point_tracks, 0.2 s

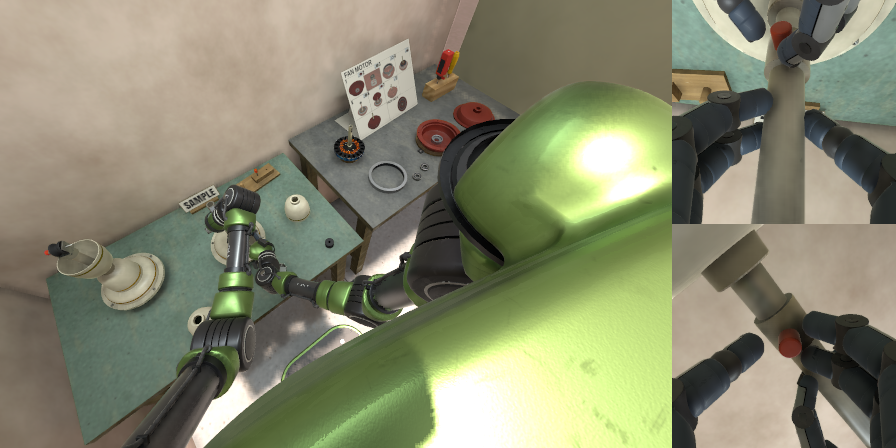R -355 31 908, -83 -51 24, -47 40 -79, 23, tips 0 -21 145, 12 20 146, -12 17 146. L -378 -7 864, -34 5 94, -76 57 -31, 15, tips 0 18 144, 12 -15 146, -12 -14 145. Base. Camera 951, 0 -48 -87
0: (260.8, 249.9, 0.880)
1: (239.7, 229.3, 0.925)
2: (230.3, 234.4, 0.891)
3: (0.000, -0.021, 0.145)
4: (0.012, 0.020, 0.146)
5: (-0.012, 0.017, 0.146)
10: (219.9, 218.5, 0.751)
11: (218.2, 224.0, 0.858)
12: (227.6, 218.0, 0.869)
13: (0.000, 0.018, 0.144)
14: (0.012, -0.015, 0.146)
15: (-0.012, -0.014, 0.145)
base: (0.000, 0.000, 0.000)

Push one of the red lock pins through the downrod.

0: (261.6, 250.7, 0.878)
1: (241.3, 229.6, 0.926)
2: (230.3, 235.7, 0.887)
3: (0.000, -0.024, 0.146)
4: (0.012, 0.023, 0.147)
5: (-0.012, 0.026, 0.147)
10: (220.1, 218.5, 0.750)
11: (220.3, 222.8, 0.860)
12: (225.9, 219.3, 0.866)
13: (0.000, -0.007, 0.133)
14: (0.012, 0.006, 0.136)
15: (-0.012, 0.007, 0.135)
